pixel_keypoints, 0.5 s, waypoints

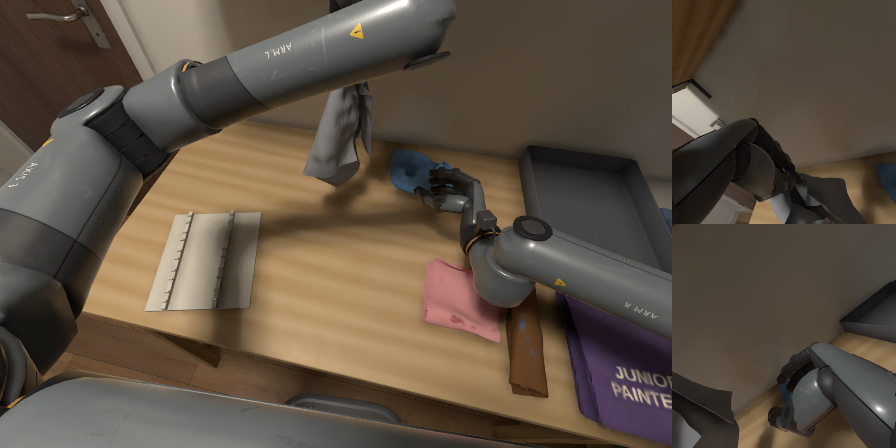R 179 -76 591, -69 -40 60, 69 -59 41, 33, tips 17 22 123, 26 71 124, 6 71 124, -15 72 121. L 35 -261 469, -6 37 93, 25 90 -35, 0, tips 16 -35 124, 24 -51 125, 6 -50 124, -13 -48 121. Base. Head 8 55. Camera 581, 0 -57 -82

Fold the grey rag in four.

R621467492558438504578417502t500499500i500501500m500501500r500501500 L535123501t502485495i499510497m500502498r500500500 B500500500
